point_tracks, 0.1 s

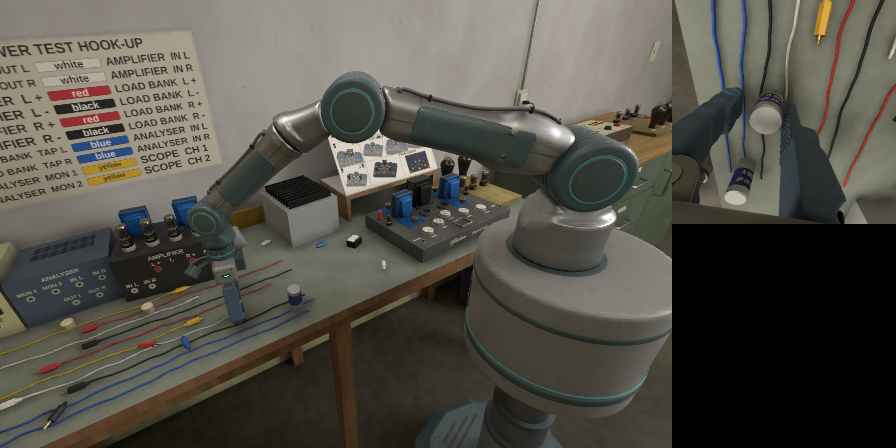R -252 195 843, 6 87 49, -32 -45 83, 50. Base. Camera 589, -7 -87 -49
0: (223.8, 262.0, 0.784)
1: (235.6, 310.1, 0.814)
2: (233.5, 292.2, 0.872)
base: (0.000, 0.000, 0.000)

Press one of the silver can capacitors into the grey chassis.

0: (224.2, 263.3, 0.784)
1: (236.0, 311.4, 0.814)
2: (233.9, 293.4, 0.872)
